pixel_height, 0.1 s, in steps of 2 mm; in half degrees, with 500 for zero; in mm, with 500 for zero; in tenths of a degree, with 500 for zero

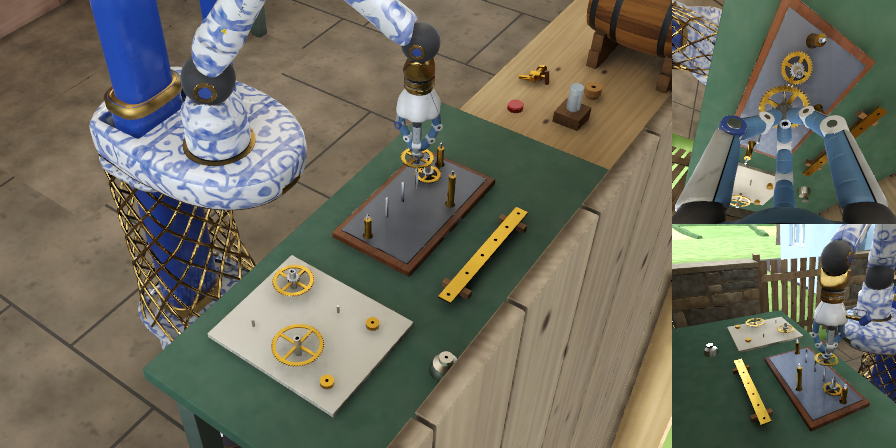R 127 1137 1374, 1 100 0, 79 -1 -61, 7, tips 0 -11 146, 11 6 146, -9 6 146. Base. Camera 2094, -3 70 71, 100 4 0

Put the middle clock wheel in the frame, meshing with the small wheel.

R416147475500500500493t500510495i486493492m514494492 B500500500
